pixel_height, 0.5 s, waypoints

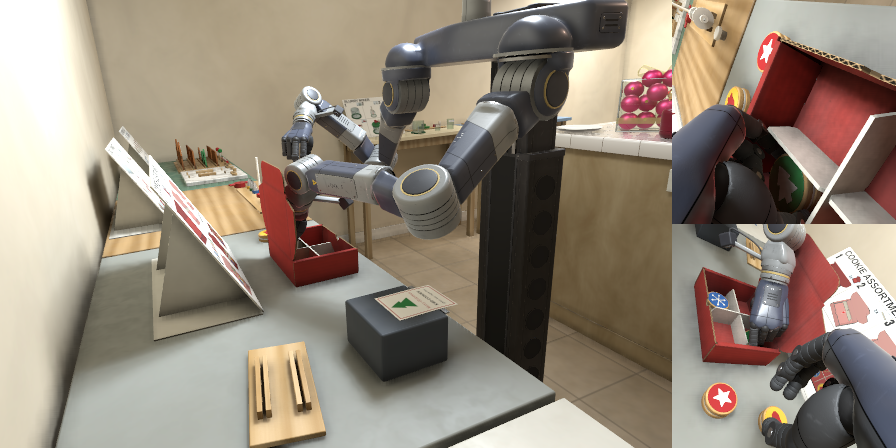R -105 218 1223, -4 98 -22, -20 -22 -95, 24, tips 15 27 124, 23 66 126, 6 66 126, -10 41 66, -21 39 59. L -139 375 987, -34 94 -8, 9 -5 -99, 32, tips 15 -14 124, 15 -77 125, 6 -45 63, -10 -42 56, -22 -42 51. Base. Camera 397, -2 30 95, 100 6 0

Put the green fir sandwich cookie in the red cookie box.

R302168178500500500501t500499500i500500500m500500500r500500500l500500500 L287251022500500500505t500503500i500497500m500500500r500501501l501501501 B500500500
